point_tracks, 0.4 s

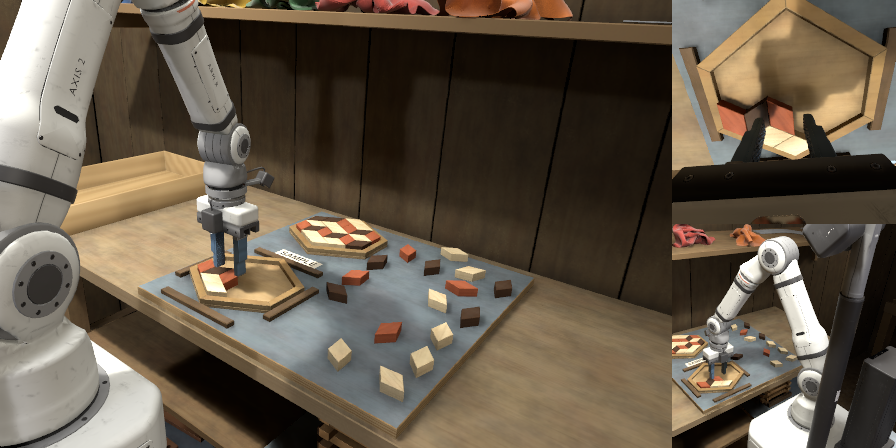R -194 73 946, -4 93 38, 80 26 -55, 44. Base. Camera 495, 4 -93 -37
0: (225.9, 200.8, 0.900)
1: (216.6, 257.7, 0.963)
2: (240.7, 268.3, 0.928)
base: (0.000, 0.000, 0.000)

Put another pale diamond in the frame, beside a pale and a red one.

0: (249.6, 206.9, 0.852)
1: (238.0, 266.4, 0.914)
2: (264.6, 277.9, 0.880)
